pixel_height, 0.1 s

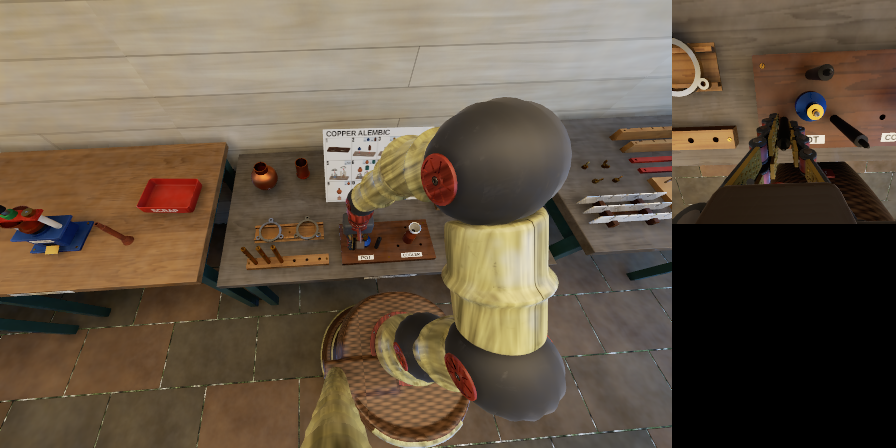R 68 799 349, -1 100 0, 100 1 7, 14. Base. Camera 873, 0 88 47, 100 0 0

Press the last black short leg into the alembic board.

R353243061500500500486 B500500500
